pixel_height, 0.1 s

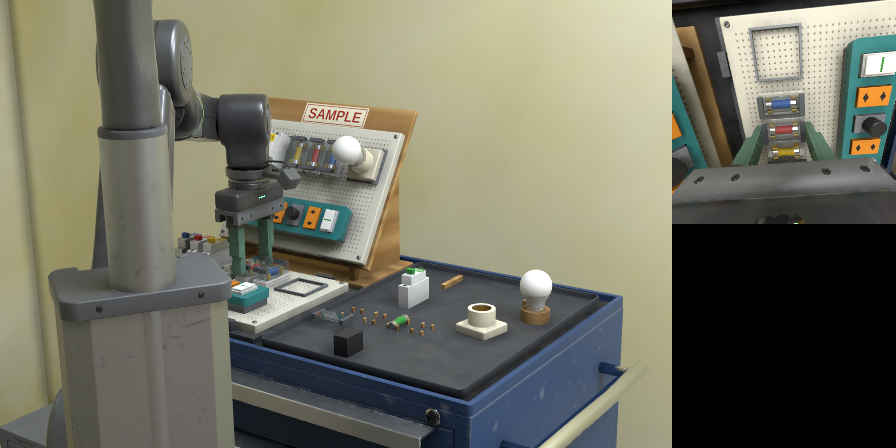R -141 495 1606, 0 100 0, -59 0 -81, 53. Base. Camera 547, -1 26 96, 100 2 0

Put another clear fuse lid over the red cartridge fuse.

R251270036500500500490 B500500500
